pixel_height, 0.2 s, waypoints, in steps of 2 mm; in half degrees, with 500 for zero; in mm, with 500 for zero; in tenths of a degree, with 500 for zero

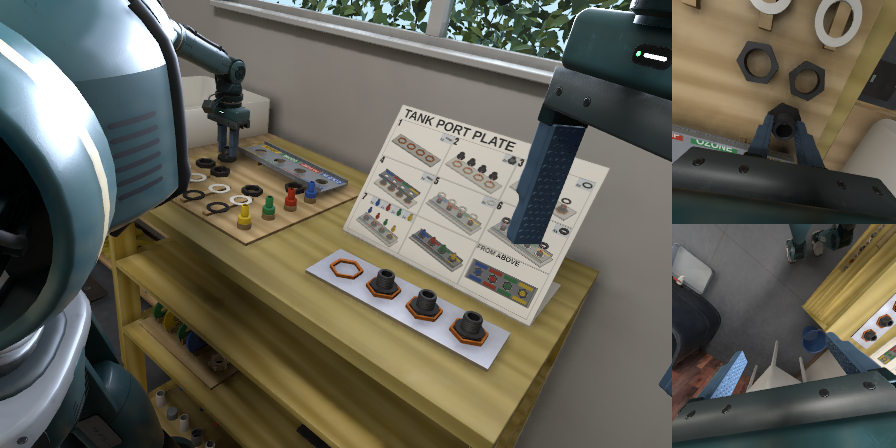R 149 116 193, 0 100 0, -21 0 98, 110. L -233 437 1186, -1 100 1, -80 -1 59, 30. Base. Camera 1341, 6 46 88, 99 -13 0

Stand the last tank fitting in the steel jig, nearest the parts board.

R595281613 L228136471500501500492 B500500500
